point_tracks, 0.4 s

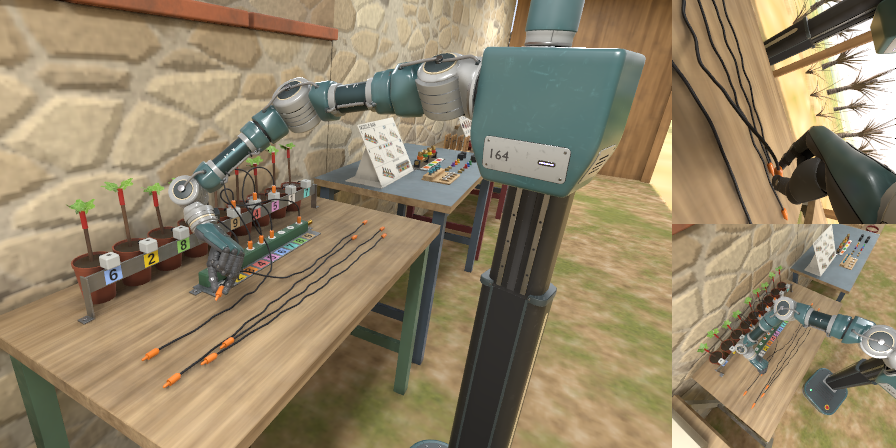R -250 138 887, -13 98 -14, 98 10 -16, 1, tips 16 35 125, 16 57 126, 6 45 63, -10 42 56, -22 42 51. Base. Camera 558, 6 -93 -37
0: (229.1, 231.9, 0.903)
1: (215.5, 285.6, 0.889)
2: (224.8, 286.9, 0.885)
3: (0.016, 0.035, 0.125)
4: (0.016, 0.057, 0.126)
5: (0.006, 0.045, 0.063)
6: (-0.010, 0.042, 0.056)
7: (-0.022, 0.042, 0.051)
base: (0.000, 0.000, 0.000)

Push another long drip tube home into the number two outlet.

0: (218.0, 207.3, 0.876)
1: (215.5, 258.3, 0.914)
2: (224.8, 258.3, 0.917)
3: (0.018, 0.054, 0.117)
4: (0.019, 0.038, 0.118)
6: (-0.010, 0.044, 0.055)
